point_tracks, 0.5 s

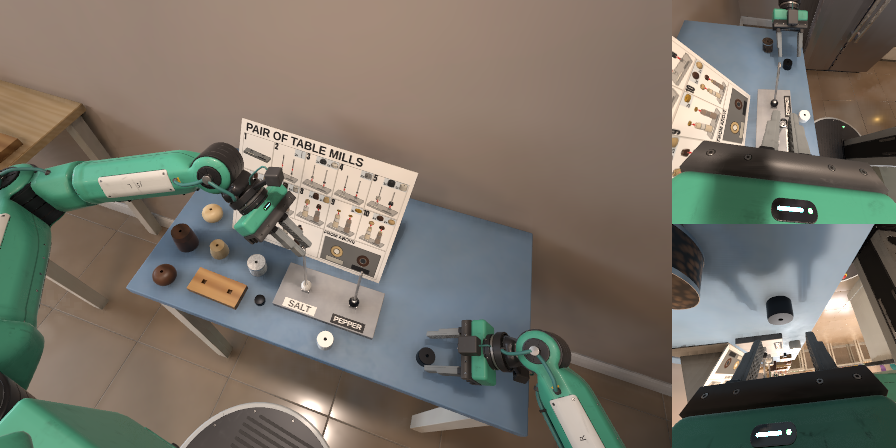R 203 268 719, -72 24 65, -21 82 -54, 60. L -67 44 660, 65 67 37, -48 73 -49, 12. Base. Camera 806, 4 -54 -84
0: (489.6, 350.7, 0.642)
1: (432.6, 331.9, 0.741)
2: (430.5, 370.5, 0.698)
10: (255.0, 202.5, 0.616)
11: (296.1, 251.9, 0.653)
12: (304.8, 239.3, 0.668)
base: (0.000, 0.000, 0.000)

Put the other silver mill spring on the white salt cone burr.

0: (489.4, 350.8, 0.641)
1: (432.4, 331.9, 0.740)
2: (430.3, 370.5, 0.697)
10: (257.2, 206.8, 0.626)
11: (299.3, 252.7, 0.665)
12: (304.7, 244.9, 0.674)
